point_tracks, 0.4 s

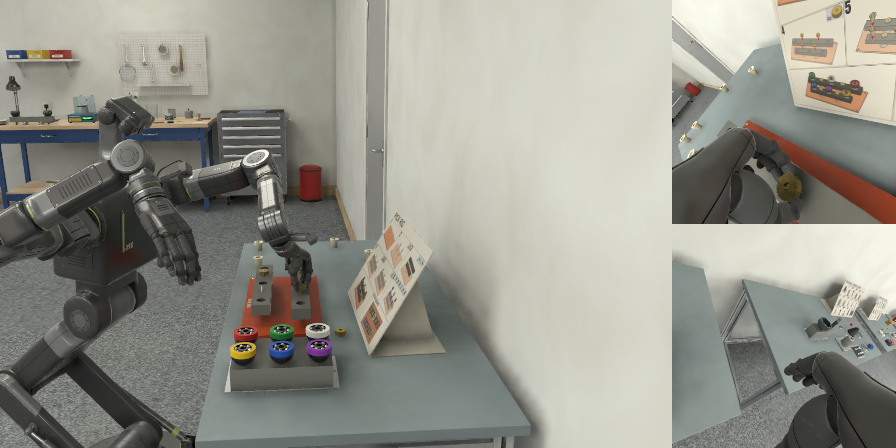R -302 85 1166, 1 96 27, 72 18 -67, 96, tips 15 -12 123, 21 106 124, 4 106 125, -13 107 122, -28 104 102. L -100 170 1710, 1 97 26, -44 24 -87, 24, tips 16 -27 124, 24 -65 126, 6 -66 125, -10 -40 66, -21 -39 59. Base. Camera 706, -1 -97 -26
0: (171.5, 206.5, 1.133)
1: (160.3, 260.8, 1.205)
2: (193.4, 275.0, 1.127)
3: (0.015, -0.012, 0.123)
4: (0.021, 0.106, 0.124)
5: (0.004, 0.106, 0.125)
6: (-0.013, 0.107, 0.122)
7: (-0.028, 0.104, 0.102)
10: (298.2, 242.7, 1.679)
11: (295.3, 286.4, 1.691)
12: (302.9, 281.3, 1.729)
13: (0.016, -0.027, 0.124)
14: (0.024, -0.065, 0.126)
15: (0.006, -0.066, 0.125)
16: (-0.010, -0.040, 0.066)
17: (-0.021, -0.039, 0.059)
base: (0.000, 0.000, 0.000)

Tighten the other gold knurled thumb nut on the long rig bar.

0: (171.7, 206.4, 1.134)
1: (160.5, 260.8, 1.205)
2: (193.5, 274.9, 1.127)
10: (298.0, 242.7, 1.679)
11: (293.9, 284.2, 1.707)
12: (303.7, 283.4, 1.713)
13: (0.016, -0.043, 0.119)
14: (0.022, -0.055, 0.123)
15: (0.006, -0.057, 0.123)
16: (-0.010, -0.040, 0.061)
17: (-0.020, -0.040, 0.055)
